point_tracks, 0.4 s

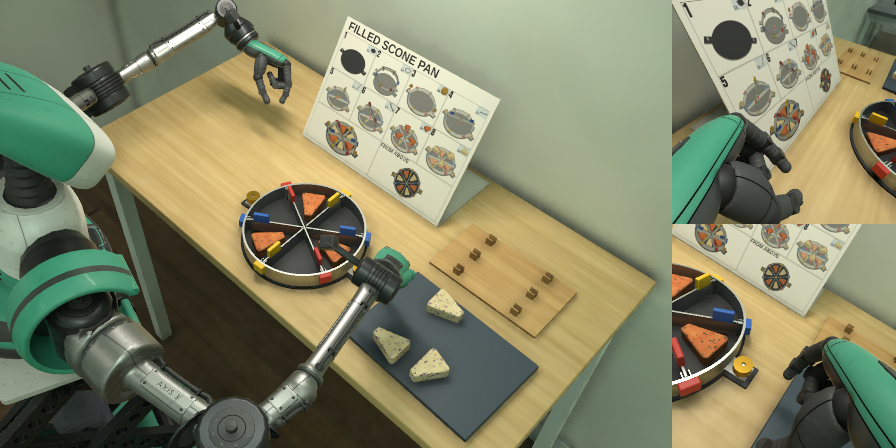R 67 111 1317, -22 50 83, 56 -63 53, 44, tips 15 6 124, 15 87 125, 6 43 74, -10 41 66, -21 39 60. L -141 -289 1624, 3 99 10, -100 4 -8, 9, tips 15 -30 124, 16 -64 125, 6 -43 74, -10 -40 66, -21 -39 60. Base. Camera 2002, 1 -67 -75
0: (389.4, 252.6, 1.217)
1: (361.5, 294.5, 1.300)
2: (379.9, 271.4, 1.334)
3: (0.015, 0.006, 0.124)
4: (0.015, 0.087, 0.125)
5: (0.006, 0.043, 0.074)
6: (-0.010, 0.041, 0.066)
7: (-0.021, 0.039, 0.060)
10: (271.7, 43.8, 1.613)
11: (267.3, 97.3, 1.623)
12: (280.0, 97.0, 1.626)
13: (0.015, -0.030, 0.124)
14: (0.016, -0.064, 0.125)
15: (0.006, -0.043, 0.074)
16: (-0.010, -0.040, 0.066)
17: (-0.021, -0.039, 0.060)
base: (0.000, 0.000, 0.000)

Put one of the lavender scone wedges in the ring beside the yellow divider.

0: (420.0, 298.1, 1.160)
1: (383.2, 333.2, 1.246)
2: (405.5, 311.0, 1.278)
3: (0.015, 0.007, 0.125)
10: (271.7, 43.8, 1.613)
11: (267.4, 97.3, 1.623)
12: (280.1, 97.0, 1.626)
13: (0.016, -0.029, 0.124)
15: (0.006, -0.044, 0.074)
